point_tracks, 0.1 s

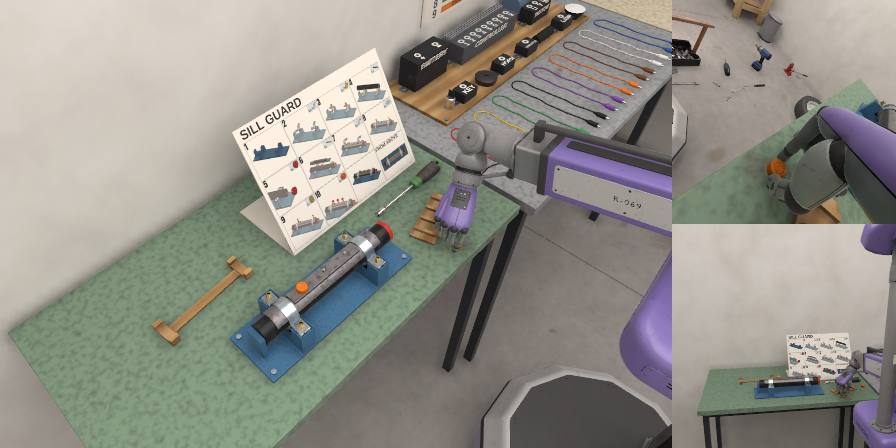R 266 39 1173, 2 66 75, -38 70 -60, 1, tips 15 32 121, 16 64 122, 7 33 78, -8 29 71, -16 30 61. Base. Camera 929, -2 -66 -75
0: (464.8, 203.5, 1.083)
1: (457.1, 237.3, 1.180)
2: (454.8, 244.3, 1.167)
3: (0.015, 0.032, 0.121)
4: (0.016, 0.064, 0.122)
5: (0.007, 0.033, 0.078)
6: (-0.008, 0.029, 0.071)
7: (-0.016, 0.030, 0.061)
base: (0.000, 0.000, 0.000)

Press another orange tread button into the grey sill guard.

0: (465.8, 198.8, 1.072)
1: (457.9, 233.5, 1.168)
2: (455.7, 240.1, 1.156)
3: (0.016, 0.041, 0.118)
4: (0.017, 0.054, 0.120)
5: (0.007, 0.032, 0.074)
6: (-0.008, 0.028, 0.067)
7: (-0.016, 0.031, 0.059)
